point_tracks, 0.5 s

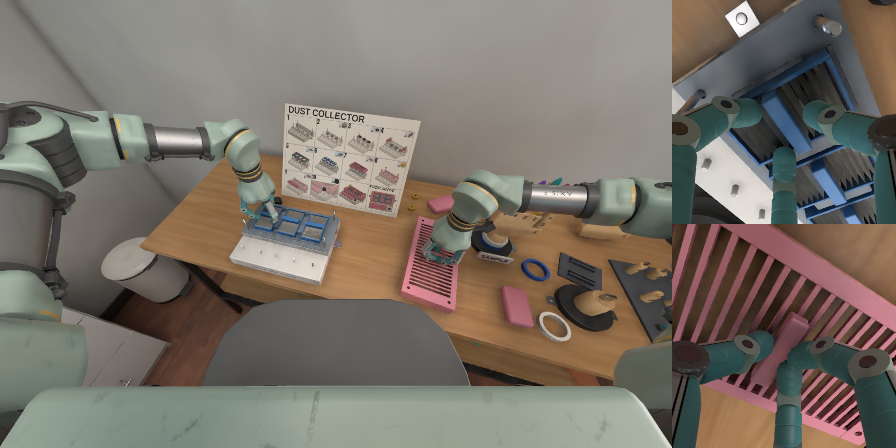R 278 87 621, 0 61 79, -38 73 -57, 8, tips 0 -16 145, 5 8 142, -6 8 142. L -206 -31 667, 1 60 80, 27 -77 57, 35, tips 0 24 147, 23 -13 147, -23 -13 147. Base. Head 0 52. Camera 591, 0 -61 -79
0: (453.4, 228.9, 0.526)
1: (435.9, 250.4, 0.629)
2: (434.7, 258.6, 0.613)
3: (0.000, -0.016, 0.145)
4: (0.005, 0.008, 0.142)
5: (-0.006, 0.008, 0.142)
10: (253.6, 182.8, 0.571)
11: (269.8, 206.0, 0.683)
12: (261.6, 219.7, 0.651)
13: (0.000, 0.024, 0.147)
14: (0.023, -0.013, 0.147)
15: (-0.023, -0.013, 0.147)
base: (0.000, 0.000, 0.000)
head: (-0.001, 0.905)

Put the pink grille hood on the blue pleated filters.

0: (459.9, 219.6, 0.499)
1: (440.6, 242.6, 0.604)
2: (439.1, 253.4, 0.583)
3: (0.000, 0.011, 0.128)
4: (-0.014, -0.012, 0.124)
5: (0.014, -0.011, 0.124)
10: (253.6, 183.6, 0.572)
11: (269.6, 207.0, 0.683)
12: (261.8, 220.0, 0.653)
14: (0.021, -0.012, 0.147)
15: (-0.021, -0.012, 0.147)
